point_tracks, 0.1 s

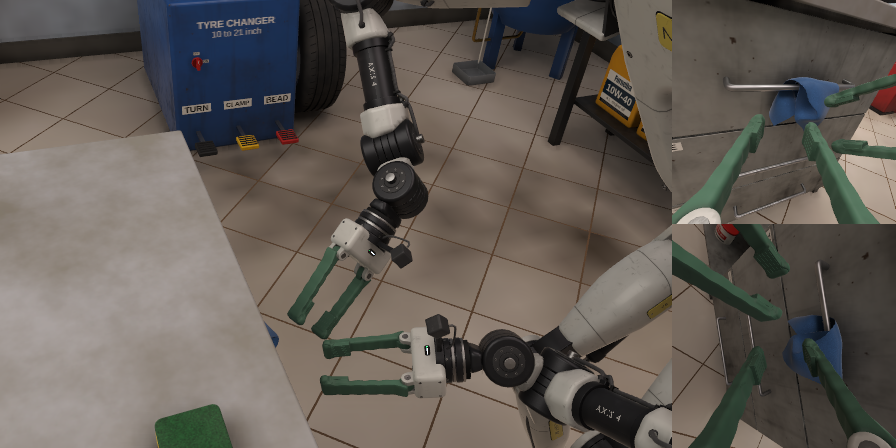R -38 150 1047, -57 82 -10, -55 -46 -70, 48. L -5 210 988, -99 8 11, 4 -62 78, 50. Camera 1487, 8 -77 -63
0: (353.9, 256.0, 1.059)
1: (322.7, 327.1, 1.071)
2: (297.5, 311.2, 1.024)
10: (413.5, 361.2, 0.975)
11: (332.5, 347.3, 1.016)
12: (330.6, 385.0, 0.961)

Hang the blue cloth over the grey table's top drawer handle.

0: (366.0, 239.2, 1.063)
1: (340.6, 311.2, 1.083)
2: (313.3, 297.8, 1.037)
10: (413.7, 361.1, 0.976)
11: (332.7, 347.2, 1.016)
12: (330.8, 384.9, 0.961)
